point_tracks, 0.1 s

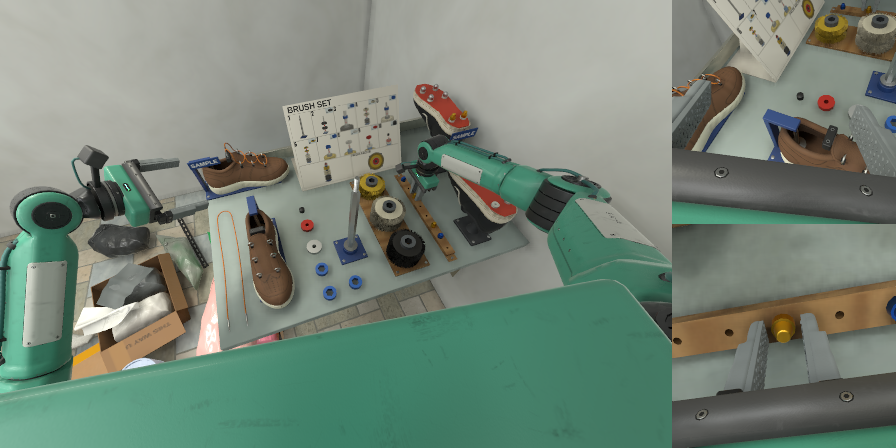R 292 -110 953, 0 54 84, -33 -79 51, 27. L -316 -85 551, 60 -31 73, 61 77 -17, 110. Base. Camera 766, 0 -55 -83
0: (424.2, 169.5, 0.852)
1: (417.8, 197.7, 0.941)
2: (411.6, 188.3, 0.964)
10: (117.0, 196.5, 0.463)
11: (202.1, 206.3, 0.540)
12: (170.5, 160.4, 0.562)
base: (0.000, 0.000, 0.000)

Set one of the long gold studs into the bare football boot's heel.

0: (424.1, 170.4, 0.854)
1: (417.6, 198.5, 0.943)
2: (411.5, 189.1, 0.967)
10: (117.1, 196.6, 0.463)
11: (202.2, 206.4, 0.540)
12: (170.5, 160.4, 0.562)
